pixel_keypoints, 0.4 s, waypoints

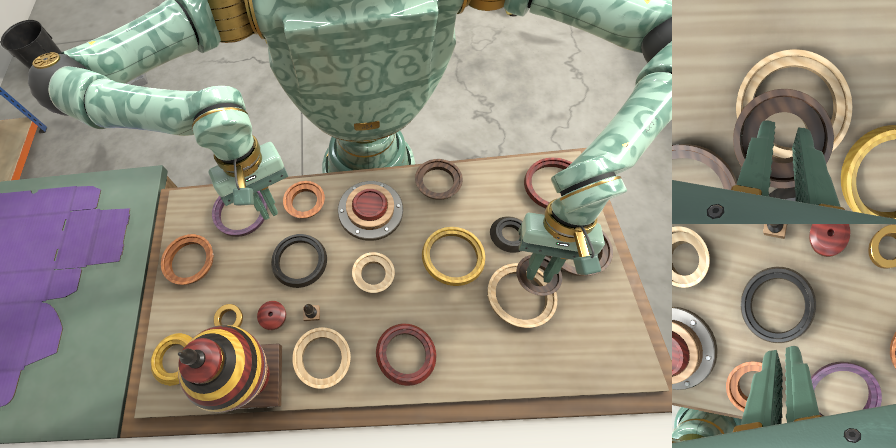R -122 -26 728, 19 58 79, -89 44 -11, 6. L 363 87 723, 5 68 73, -96 -17 22, 17. Base. Camera 1679, -11 -43 -90

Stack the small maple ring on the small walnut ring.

R449445535476500532462514529 L666459536635524535658534532 B500500500
